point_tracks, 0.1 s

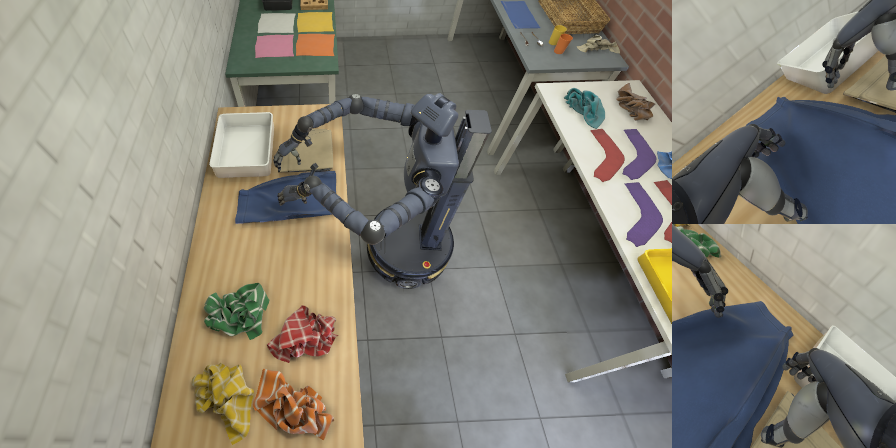R -228 -286 1751, 2 64 77, -94 28 -21, 85, tips 15 -3 124, 21 97 125, 4 97 125, -13 98 122, -27 94 107. L -191 -112 1644, 1 40 92, 98 18 -9, 86, tips 15 4 125, 21 -97 125, 4 -97 125, -13 -97 122, -27 -96 106. Base. Camera 1423, -1 -53 -85
0: (285.0, 144.2, 1.659)
1: (298.4, 161.5, 1.762)
2: (277.6, 166.9, 1.740)
3: (0.015, -0.003, 0.124)
4: (0.021, 0.097, 0.125)
5: (0.004, 0.097, 0.125)
6: (-0.013, 0.098, 0.122)
7: (-0.027, 0.094, 0.107)
10: (290.0, 185.3, 1.534)
11: (304.4, 200.4, 1.639)
12: (282.0, 196.3, 1.648)
13: (0.015, 0.004, 0.125)
14: (0.021, -0.097, 0.125)
15: (0.004, -0.097, 0.125)
16: (-0.013, -0.097, 0.122)
17: (-0.027, -0.096, 0.106)
base: (0.000, 0.000, 0.000)

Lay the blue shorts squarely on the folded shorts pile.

0: (283.9, 147.5, 1.648)
1: (297.3, 164.5, 1.752)
2: (276.6, 170.3, 1.728)
5: (0.004, 0.096, 0.125)
7: (-0.028, 0.097, 0.106)
10: (290.3, 189.0, 1.523)
11: (304.8, 203.8, 1.629)
12: (282.1, 200.2, 1.637)
15: (0.004, -0.096, 0.125)
17: (-0.028, -0.097, 0.106)
base: (-0.003, 0.000, -0.022)
